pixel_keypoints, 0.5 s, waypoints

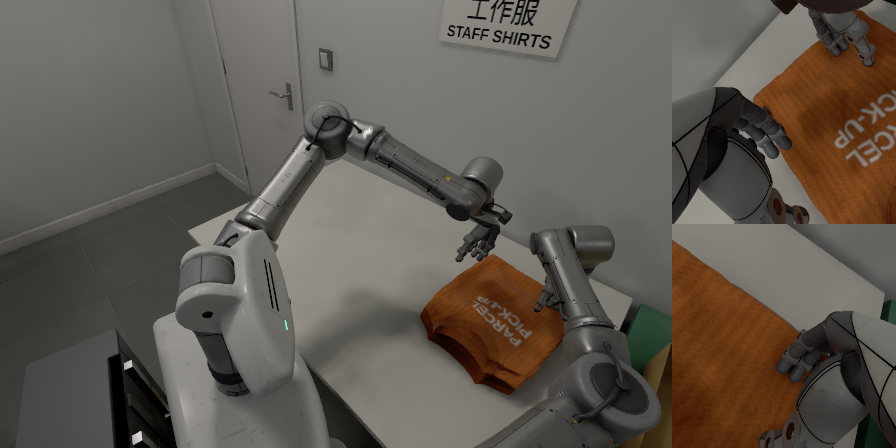R 540 207 854, -32 86 39, 75 -2 66, 59, tips 12 13 134, 25 88 135, 7 88 136, -11 89 131. L 343 82 835, -28 85 45, -81 5 -59, 59, tips 13 -14 134, 24 -88 135, 6 -88 135, -11 -89 132. Base. Camera 792, -2 -78 -63

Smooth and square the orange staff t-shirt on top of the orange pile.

R733559505700618504711609509t500499500i500500501m500501500r500500500 L655486500624549503639544497t500500500 B500500500
